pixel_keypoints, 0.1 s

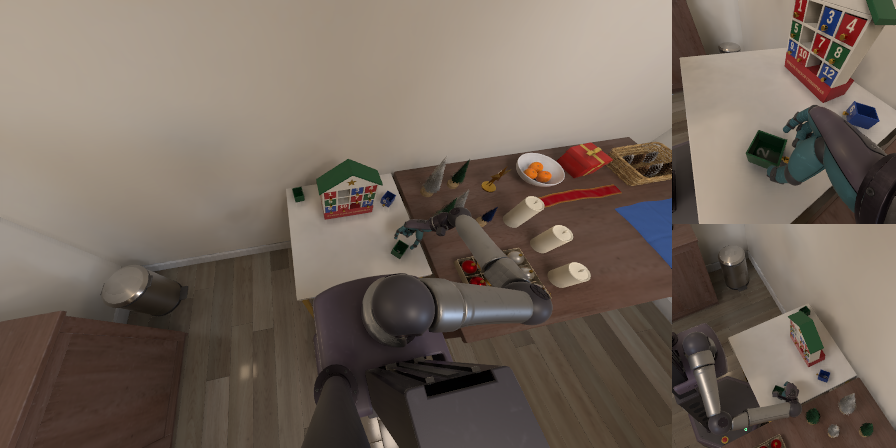R 295 76 965, -28 76 59, -79 -53 30, 40, tips 15 9 125, 15 86 126, 7 43 74, -10 40 66, -21 39 59. Base. Camera 934, 0 -50 -87

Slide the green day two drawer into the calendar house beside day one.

R580497518570533519561523514t500504500i500497500m500500500r500500500l500500500 B500500500
